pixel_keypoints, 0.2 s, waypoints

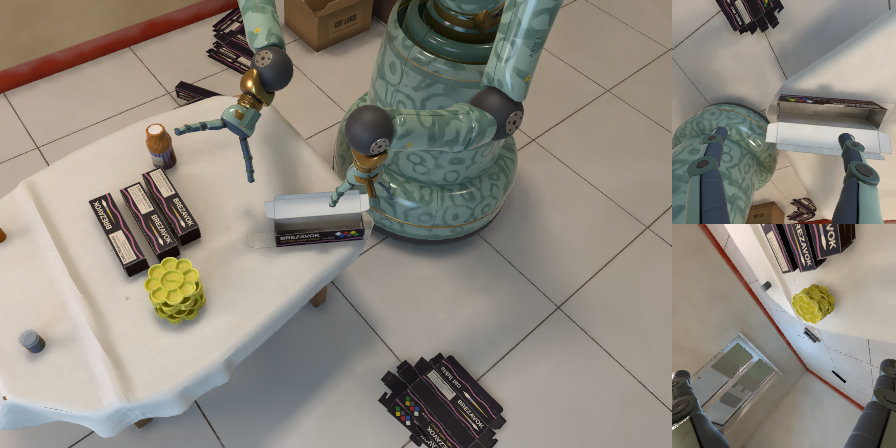R -189 -94 782, -52 85 -6, 65 44 63, 83, tips 0 -70 82, 0 70 83. L 44 -41 837, -1 50 86, -99 12 -8, 83, tips 0 49 96, 0 -49 97. Camera 790, 6 -57 -82

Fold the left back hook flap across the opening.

done
